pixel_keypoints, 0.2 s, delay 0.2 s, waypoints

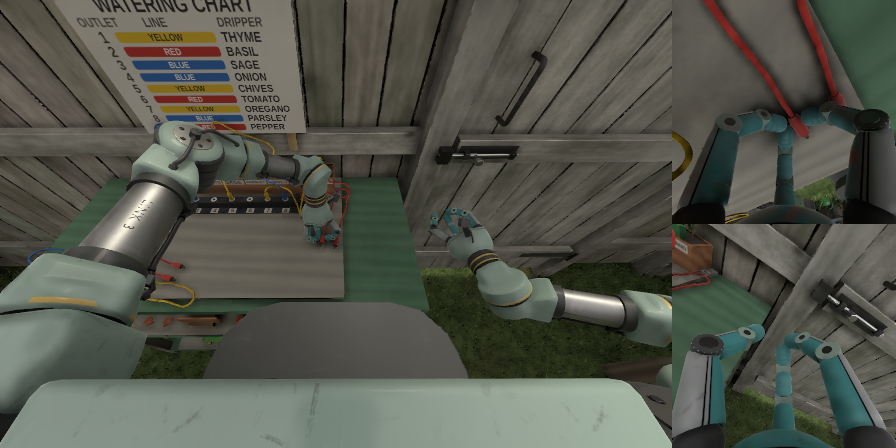R 301 -21 605, -10 -64 76, 99 -8 6, 17, tips 0 -34 146, 8 4 147, -7 3 146. L -56 46 739, 1 73 68, 98 13 -15, 12, tips 0 29 133, 6 -2 134, -6 -2 134. Base. Head 0 53. Camera 631, 0 -60 -80

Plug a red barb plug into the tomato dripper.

R634535500605488500615486500t500500500i499500499m501500500 L480478501486520502479519500t500502501i496501496m504501497 B500500500 E500500
